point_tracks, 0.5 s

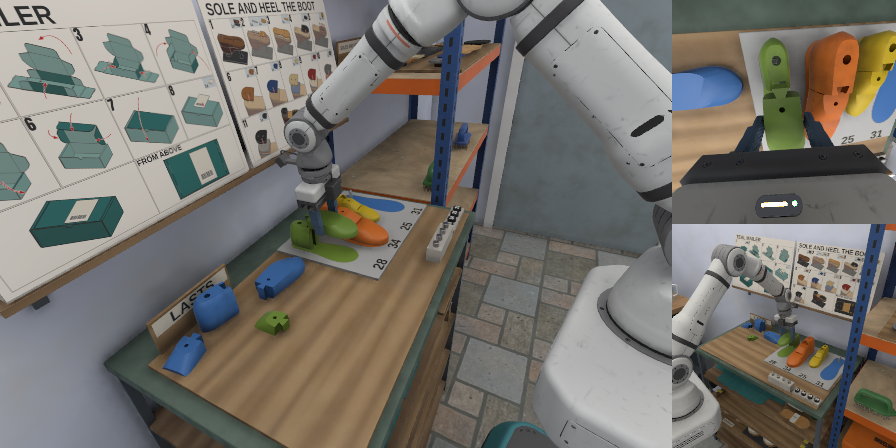R -21 -6 798, 15 76 63, 46 -61 64, 56. Base. Camera 501, -7 -86 -51
0: (316.0, 175.4, 0.723)
1: (317.3, 230.6, 0.774)
2: (333.3, 210.3, 0.822)
base: (0.000, 0.000, 0.000)

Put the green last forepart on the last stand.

0: (315.8, 177.6, 0.725)
1: (317.6, 231.5, 0.777)
2: (331.6, 214.2, 0.820)
